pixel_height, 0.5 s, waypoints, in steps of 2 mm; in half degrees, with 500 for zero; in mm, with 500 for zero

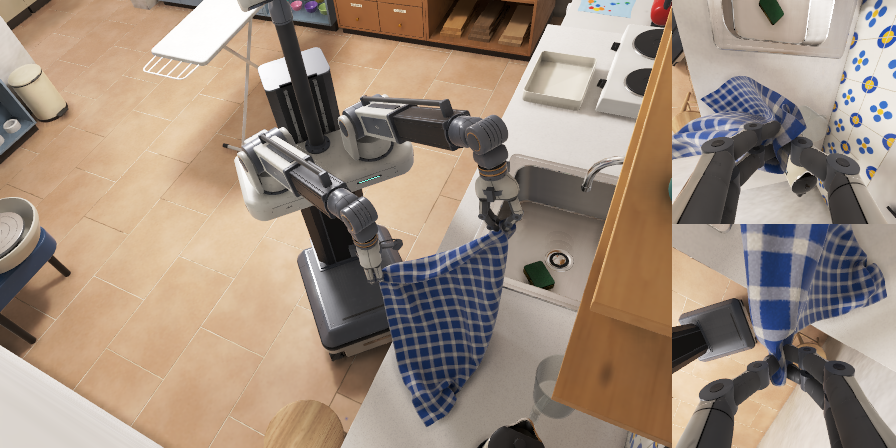R -100 1166 727, 4 100 -3, 6 -3 -100, 1, tips 0 -13 146, 12 5 147, -12 7 148. L 214 1022 736, 16 95 -27, 86 -27 -44, 0, tips 0 4 144, 12 -10 145, -12 -9 146. Camera 2336, -14 78 61, 98 17 0

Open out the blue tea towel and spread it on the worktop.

R316294637465458505499t500532481i500474485m500474485 L441207684475513497500t500474482i500520490m500523487
